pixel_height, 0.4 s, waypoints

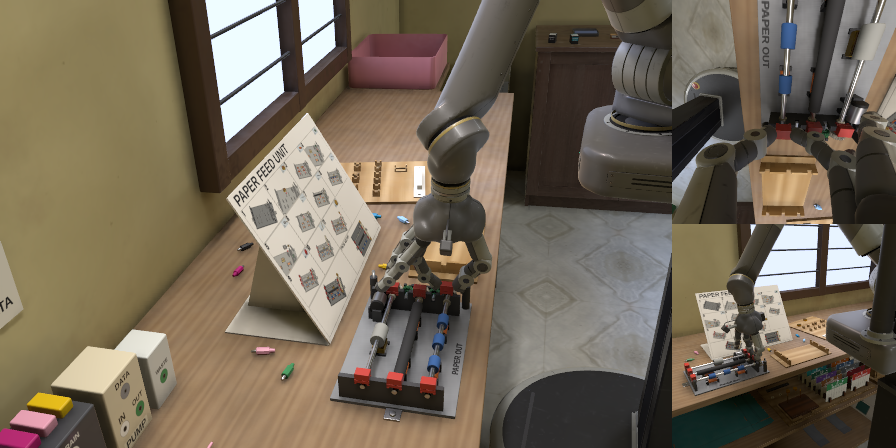R 155 607 937, 1 99 13, -97 -2 25, 17, tips 0 -22 175, 30 106 171, 0 18 178, -30 99 175. Base. Camera 686, -3 46 89, 100 6 0

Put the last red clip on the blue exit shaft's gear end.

R446283071501500500486t500508497i500501499m500487495r500501500 B500500499
